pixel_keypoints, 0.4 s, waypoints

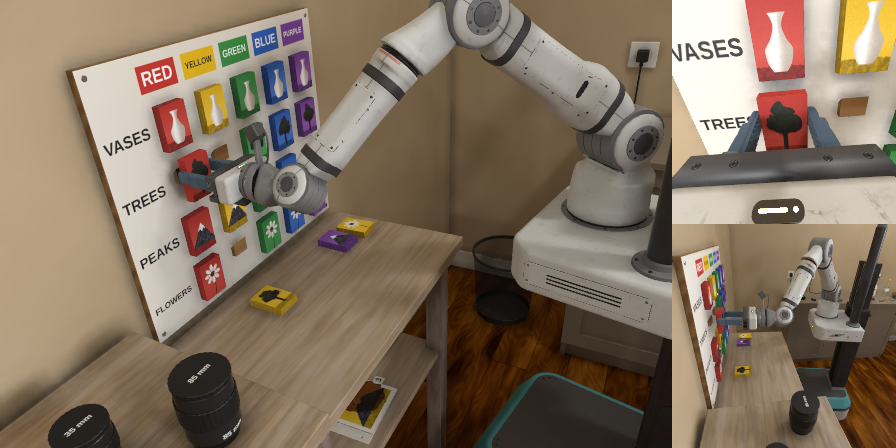R -248 -96 958, -85 -18 49, 52 -45 73, 55. Camera 1436, -9 -88 -47

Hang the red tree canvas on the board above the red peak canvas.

R406432509342429511369407506
